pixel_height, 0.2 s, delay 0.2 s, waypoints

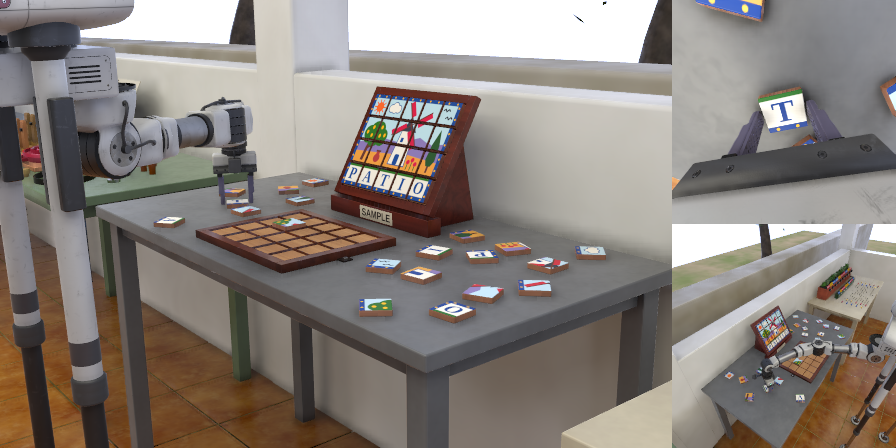R -271 493 2173, 1 100 0, 99 -1 12, 61. Base. Camera 512, -1 25 97, 100 3 0

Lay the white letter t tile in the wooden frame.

R236191037500499500489 B500500500
